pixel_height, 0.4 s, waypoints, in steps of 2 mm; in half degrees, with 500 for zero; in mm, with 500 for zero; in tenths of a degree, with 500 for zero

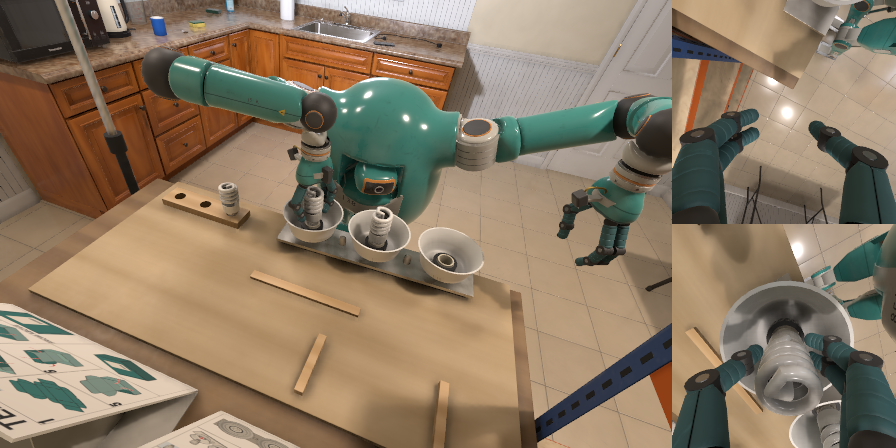R -12 472 586, 0 100 1, 68 0 73, 45, tips 0 -32 146, 12 30 146, -12 30 146. L 507 398 445, 1 100 1, -8 -1 100, 55, tips 0 36 146, 12 -36 147, -12 -36 146. Base. Camera 1462, 6 65 75, 100 -9 0

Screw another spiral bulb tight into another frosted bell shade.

R312210495500389500501t500500500i500499500m500500500 L575244532500500500501t500500500i500500500m500500500 B500500500
